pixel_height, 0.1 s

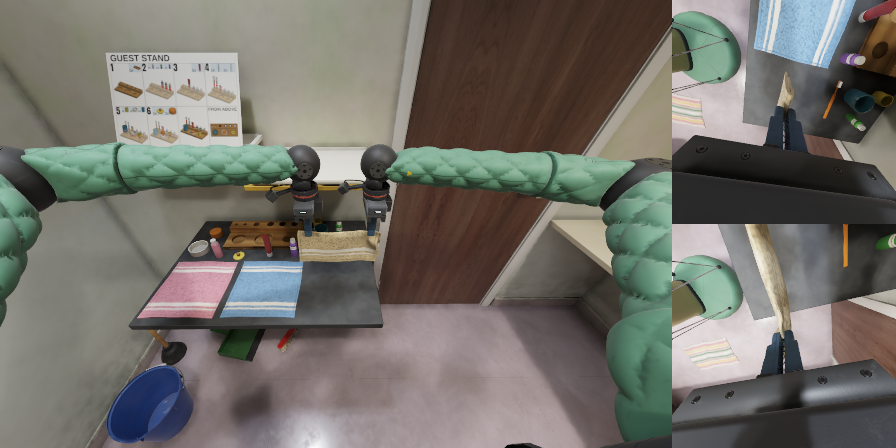R 103 422 512, 0 100 0, -1 0 100, 4. L -81 423 511, 0 100 0, -1 0 100, 4. Base. Head -9 37. Camera 712, 0 61 79, 100 0 0

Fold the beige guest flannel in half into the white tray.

R370225309500500500496 L307225309500500500496 B500500500
